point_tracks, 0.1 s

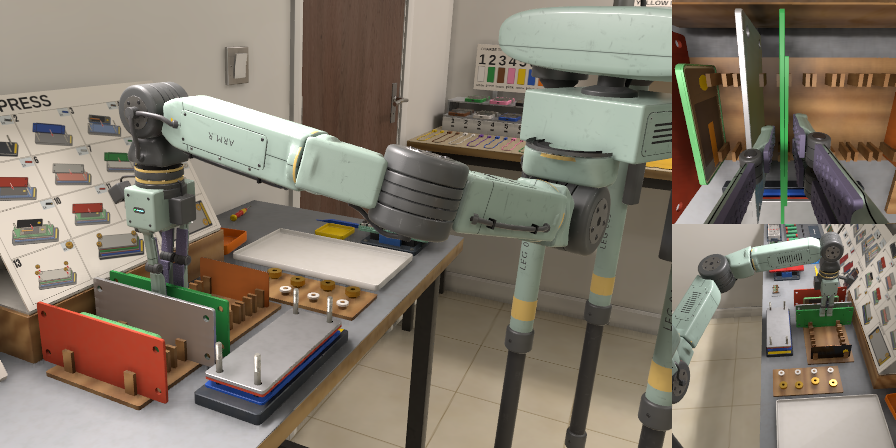R -239 86 899, -3 95 31, 45 -26 85, 18. Base. Camera 1306, 3 -95 -31
0: (160.4, 202.2, 0.863)
1: (156.0, 288.8, 0.883)
2: (174.3, 279.5, 0.915)
base: (0.000, 0.000, 0.000)

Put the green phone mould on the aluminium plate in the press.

0: (161.2, 201.5, 0.863)
1: (160.4, 285.9, 0.890)
2: (170.0, 281.1, 0.907)
